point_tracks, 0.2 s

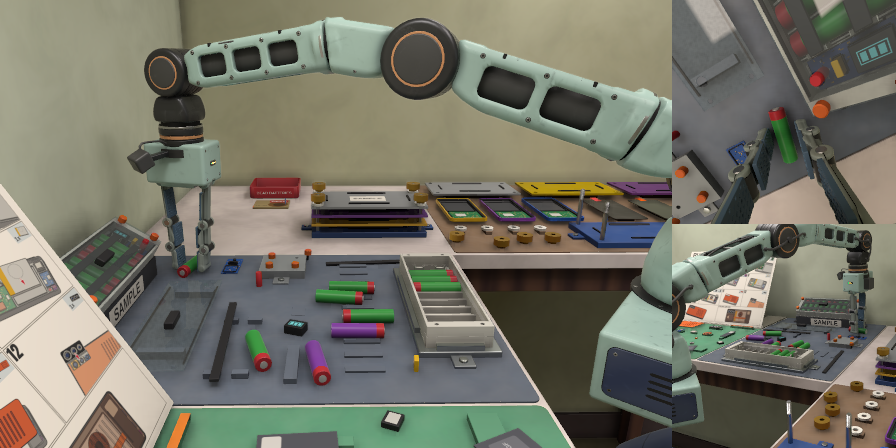R -231 50 836, -1 95 31, -97 -8 21, 30. Base. Camera 1146, 0 -95 -30
0: (184.2, 180.9, 0.799)
1: (204.5, 256.1, 0.831)
2: (175.7, 253.2, 0.841)
base: (0.000, 0.000, 0.000)

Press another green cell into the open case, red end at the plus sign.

0: (184.3, 181.5, 0.800)
1: (204.6, 256.5, 0.831)
2: (175.7, 253.7, 0.841)
